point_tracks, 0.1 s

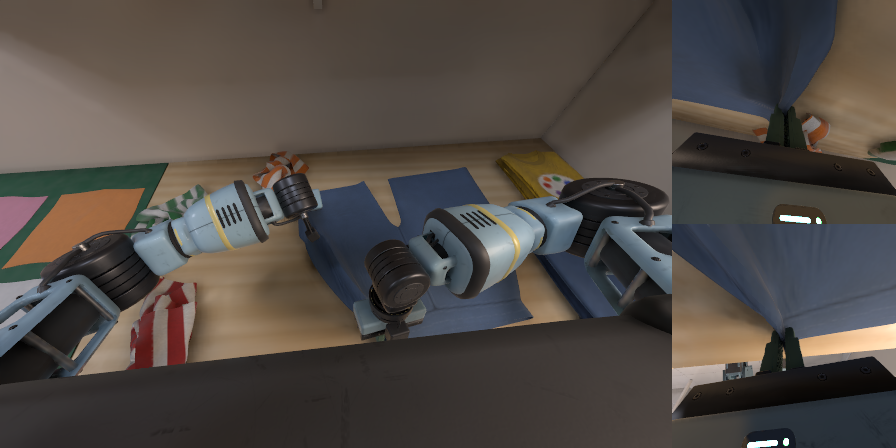R 95 227 447, 6 76 64, 97 -20 15, 6. L -105 -47 641, -13 3 99, -97 20 -13, 3. Base. Head -6 54. Camera 1301, 0 -58 -81
0: (388.3, 304.8, 0.370)
1: (376.5, 338.2, 0.445)
2: (388.7, 334.7, 0.449)
10: (296.6, 201.2, 0.522)
11: (294.3, 207.4, 0.639)
12: (302.4, 205.8, 0.642)
base: (0.000, 0.000, 0.000)
head: (-0.100, 0.949)

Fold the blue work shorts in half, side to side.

0: (390.2, 300.2, 0.359)
1: (377.8, 335.3, 0.434)
2: (389.9, 331.8, 0.438)
10: (297.0, 192.1, 0.505)
11: (295.2, 199.9, 0.623)
12: (302.3, 198.6, 0.625)
